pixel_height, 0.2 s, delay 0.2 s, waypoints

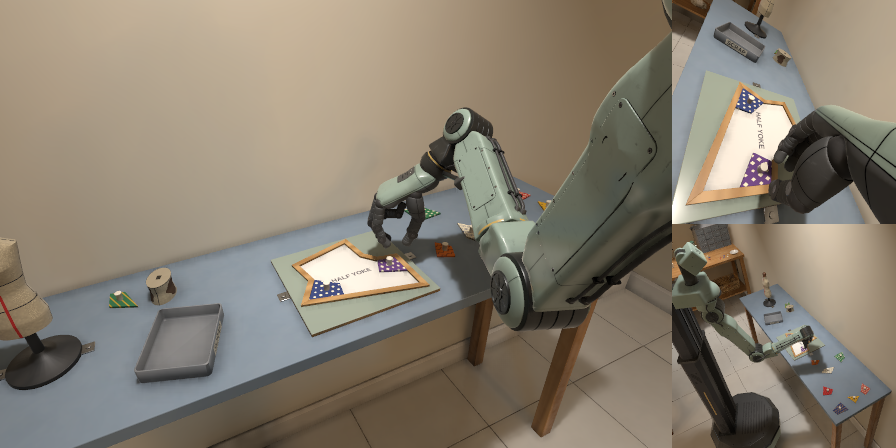R 107 482 744, 0 100 0, -99 0 16, 23, tips 19 35 148, 30 77 149, 8 77 150, -13 48 79. Base. Camera 552, -2 51 86, 100 5 0

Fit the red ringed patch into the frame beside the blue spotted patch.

R422225077500564500501t500500500i500500500m500500500r500500500
